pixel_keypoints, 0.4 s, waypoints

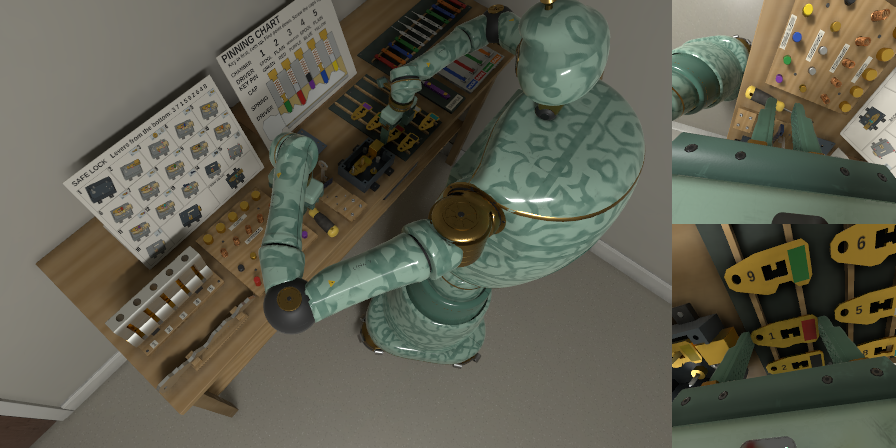R 173 -281 1337, -4 45 89, 67 -66 36, 79. L -89 -39 1025, -5 45 89, -87 -46 19, 20. Base. Camera 1950, 4 -45 -89

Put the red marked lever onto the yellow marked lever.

R562317495547371496565346494
